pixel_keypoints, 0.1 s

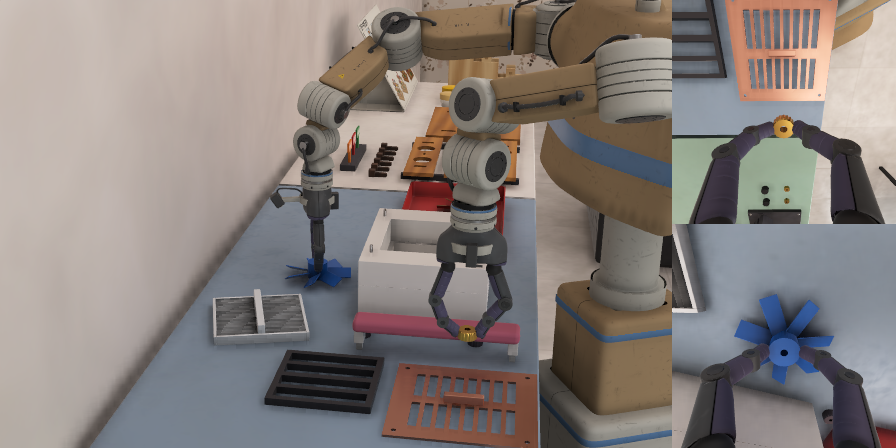R -36 67 2004, 0 94 35, -10 -35 93, 32, tips 0 -24 146, 0 25 146. L 179 140 1420, 0 94 34, 99 5 -13, 17, tips 0 17 145, 0 -17 145. Base. Camera 1576, 0 -94 -35

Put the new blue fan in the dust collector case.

R480451498481545501479535494t500509497i500486496 L634530500639653501622651499t500468482i500547465 B500500500
